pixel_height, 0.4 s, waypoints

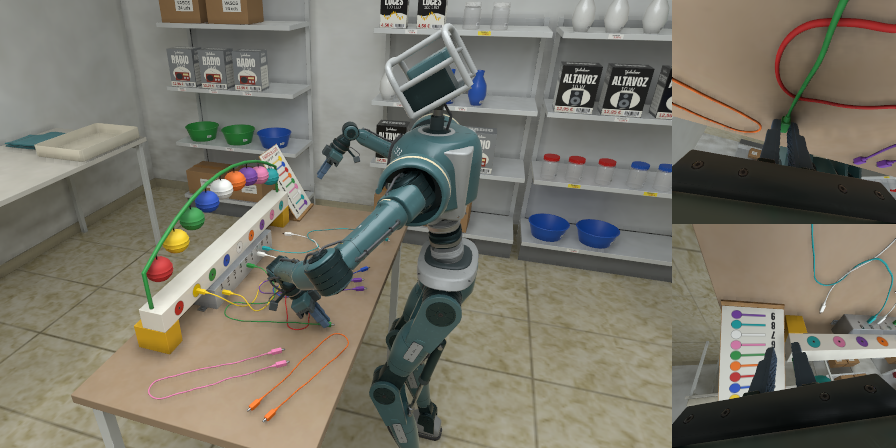R -65 687 1756, -56 82 -4, 7 0 -100, 22. L -37 871 1076, 57 82 -4, 7 0 100, 11. Base. Camera 890, 0 46 89, 100 1 0

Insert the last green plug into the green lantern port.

L312300081500453500489 B500500500
